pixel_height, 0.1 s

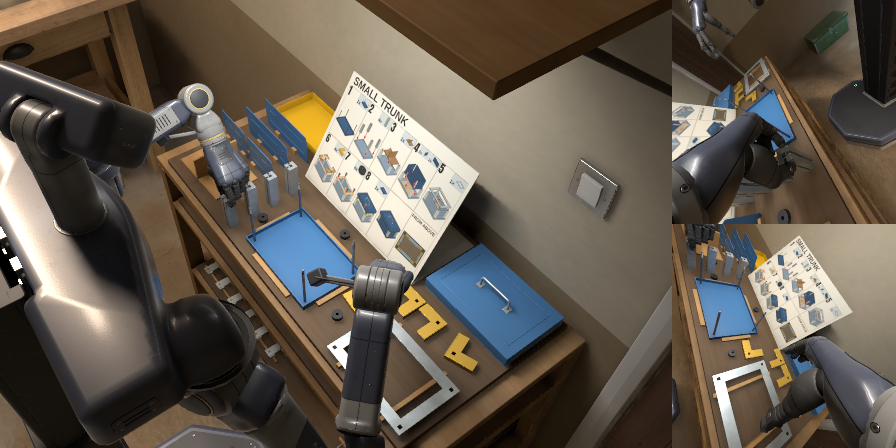R 73 1005 671, 0 100 0, 24 0 97, 96, tips 15 -12 123, 21 106 124, 4 106 125, -13 107 122, -28 104 102. L -251 1117 1036, 0 100 0, -59 0 81, 8, tips 15 -30 124, 16 -62 125, 6 -44 70, -10 -40 62, -21 -40 55. Base. Camera 1222, 0 76 65, 100 0 0

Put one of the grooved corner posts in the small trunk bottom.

R376303217t500500500r500500500 L226196109500500500492t503468486i506531485m500500497r500500497l500500498 B500500500
